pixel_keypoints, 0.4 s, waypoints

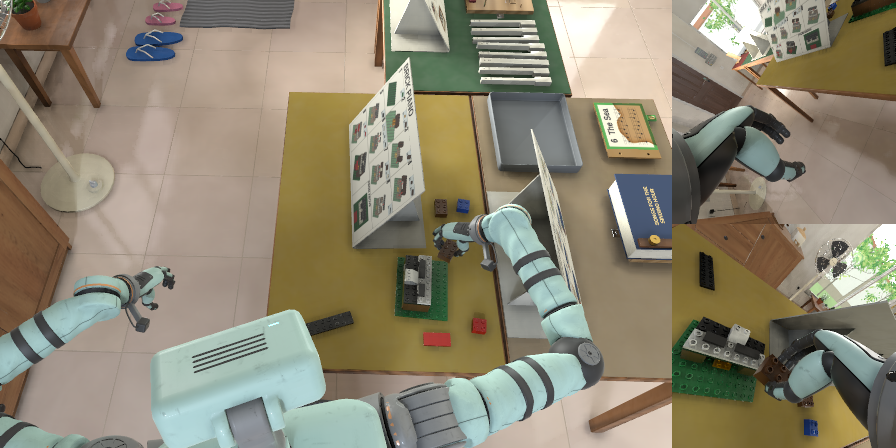R 263 59 1251, 1 52 86, -85 -45 28, 27, tips 13 19 104, 18 59 105, 3 59 105. L -371 151 1140, 0 52 86, -40 79 -47, 39, tips 12 -13 104, 18 -65 105, 3 -65 105. Base. Camera 2014, 0 -52 -86

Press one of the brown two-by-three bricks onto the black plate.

R595534479594573485580569477t501509498i499494499m500496499 L309567500317624499335585501t500500500i500499500m500499500 B500500500
